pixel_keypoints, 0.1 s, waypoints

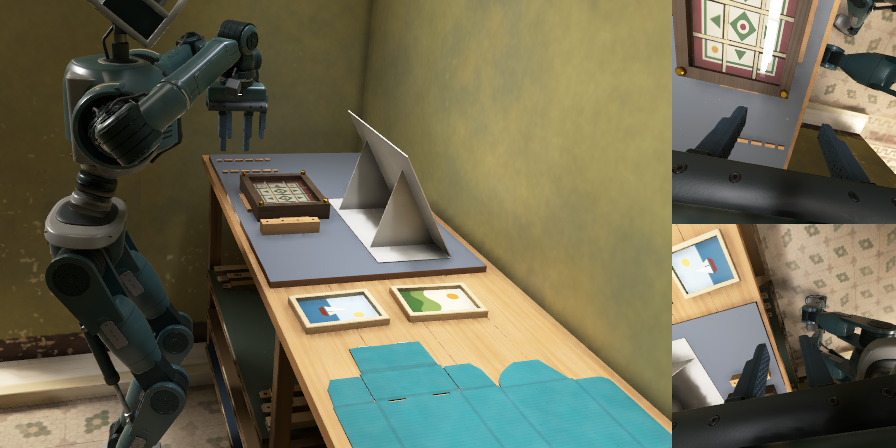R -203 -159 1390, -9 92 39, -96 3 -29, 35. L -258 -256 1976, -8 92 38, -95 4 -31, 80. Base. Camera 1590, 8 -92 -38

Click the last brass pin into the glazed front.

done
